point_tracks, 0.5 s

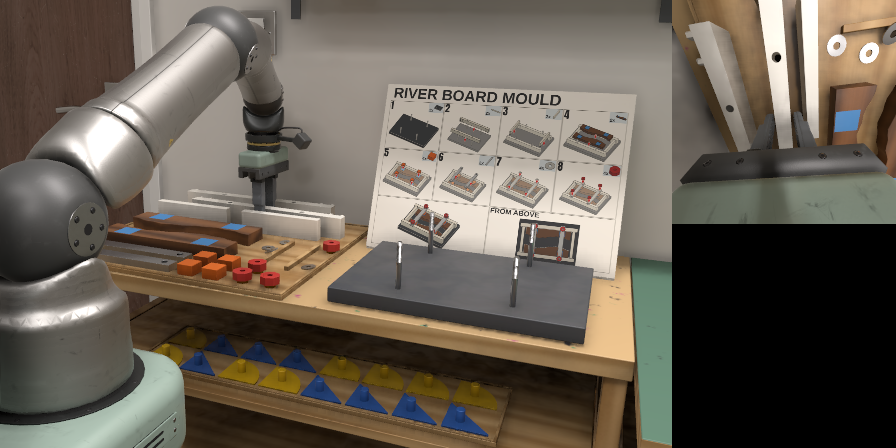R -138 -26 1329, -1 96 27, -42 24 -88, 28. Base. Camera 375, 2 -96 -27
0: (263.0, 148.5, 1.297)
1: (270.0, 207.2, 1.350)
2: (257.5, 212.6, 1.308)
base: (0.000, 0.000, 0.000)

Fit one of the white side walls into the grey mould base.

0: (263.3, 148.4, 1.297)
1: (266.8, 208.6, 1.338)
2: (261.5, 210.9, 1.321)
